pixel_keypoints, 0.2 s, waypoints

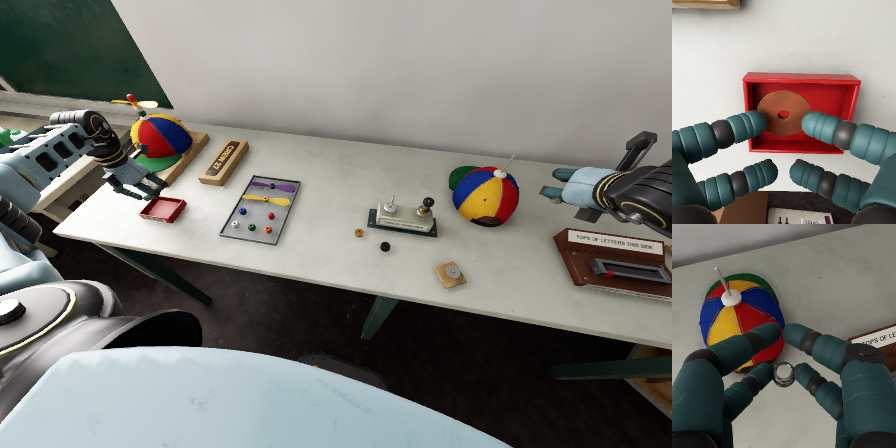R 475 -72 464, 36 -17 92, 88 39 -27, 1, tips 19 -10 129, 19 7 128, -19 15 131, -19 -16 131. L -540 -77 661, 0 58 82, 99 14 -10, 21, tips 19 18 109, 19 -19 109, -19 -12 105, -19 12 105. Base. Head 17 54. Camera 545, 0 -58 -81

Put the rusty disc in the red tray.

R771450500720443502735450498t500500500i500500500m500492497r500509497 L297431539330476535322474533t500495498i500508495m500500500r500500500 B500501500 E500499
